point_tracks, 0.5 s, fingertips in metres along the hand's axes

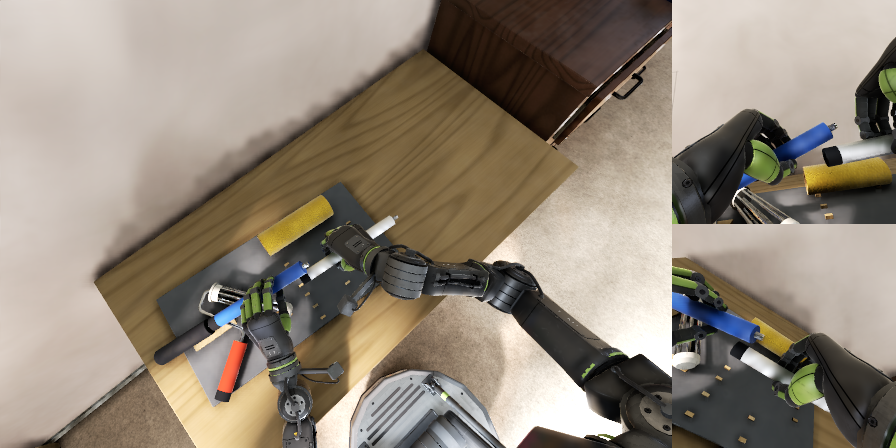R -1 73 777, -19 32 93, -61 -78 14, 20, tips 16 30 124, 21 65 126, 4 64 125, -12 63 122, -27 63 109. L -131 132 747, -9 -74 66, 44 57 70, 23, tips 16 -27 124, 22 -65 126, 4 -65 125, -12 -64 122, -27 -63 109. Base. Camera 1668, 0 -38 -92
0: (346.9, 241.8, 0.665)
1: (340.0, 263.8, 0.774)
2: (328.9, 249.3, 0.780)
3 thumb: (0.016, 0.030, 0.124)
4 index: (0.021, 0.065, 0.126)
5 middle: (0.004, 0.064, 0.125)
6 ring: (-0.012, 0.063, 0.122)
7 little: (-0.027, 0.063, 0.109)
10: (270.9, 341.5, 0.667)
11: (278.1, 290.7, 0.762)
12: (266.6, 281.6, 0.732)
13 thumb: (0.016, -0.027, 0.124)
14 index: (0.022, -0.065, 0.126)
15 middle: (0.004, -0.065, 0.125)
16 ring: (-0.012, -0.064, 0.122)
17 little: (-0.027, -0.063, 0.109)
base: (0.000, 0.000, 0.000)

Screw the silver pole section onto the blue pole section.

0: (369.7, 235.1, 0.595)
1: (359.5, 236.8, 0.715)
2: (352.1, 227.3, 0.713)
3 thumb: (0.016, 0.047, 0.119)
4 index: (0.021, 0.056, 0.123)
5 middle: (0.004, 0.062, 0.124)
6 ring: (-0.012, 0.061, 0.121)
7 little: (-0.027, 0.062, 0.109)
10: (267.8, 340.8, 0.660)
11: (273.2, 287.5, 0.748)
12: (265.2, 281.7, 0.728)
13 thumb: (0.019, -0.063, 0.108)
14 index: (0.020, -0.044, 0.118)
15 middle: (0.005, -0.056, 0.121)
16 ring: (-0.012, -0.058, 0.120)
17 little: (-0.026, -0.061, 0.109)
